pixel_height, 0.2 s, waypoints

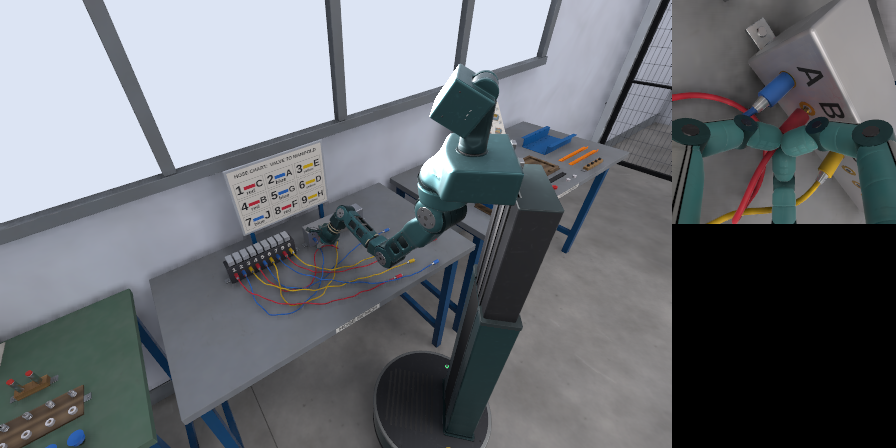R -137 985 1149, -31 76 57, 58 -32 75, 3, tips 0 -11 137, 6 3 133, -9 5 137. Base. Camera 1030, -5 62 79, 100 8 0

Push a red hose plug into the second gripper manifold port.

R322238045501500500497t500508495i496498497m511494492 B500500500
